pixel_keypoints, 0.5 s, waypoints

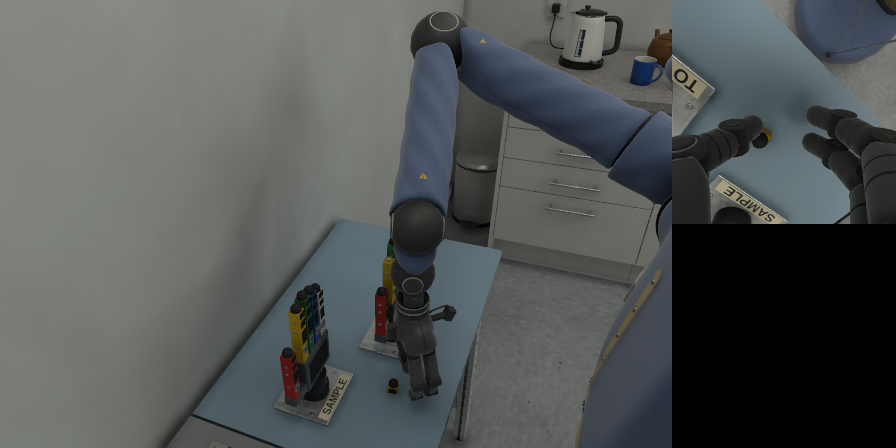R 154 302 1128, 8 83 55, 26 52 -81, 41, tips 0 -33 177, 15 31 178, -15 30 178. Base. Camera 941, -4 -83 -55

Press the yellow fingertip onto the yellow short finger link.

R559650517563698516551733517t500500500i500501500m500500500 B500500500
